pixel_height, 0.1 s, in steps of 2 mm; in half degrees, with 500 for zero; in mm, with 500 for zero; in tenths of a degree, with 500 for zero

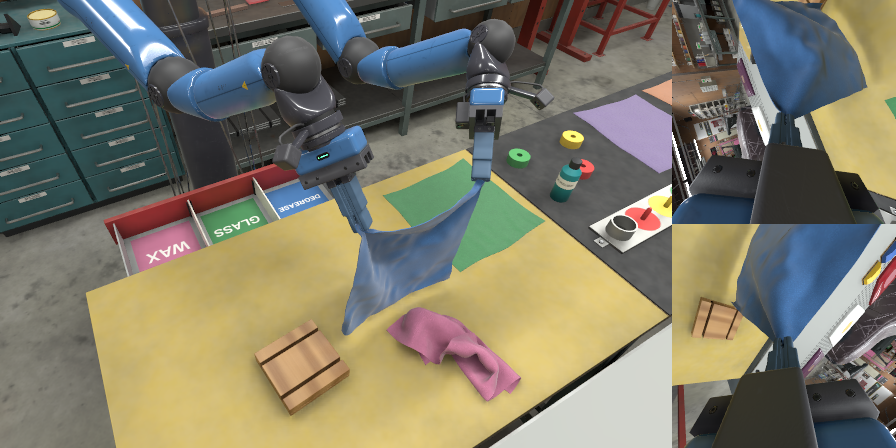R 36 452 430, 41 80 -44, 86 -50 -10, 2. L 232 457 540, -12 56 -82, 29 81 51, 1. Base. Camera 1564, 0 73 68, 100 0 0

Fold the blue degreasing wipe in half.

R353223546498500499499 L471176544504499502499 B500500500
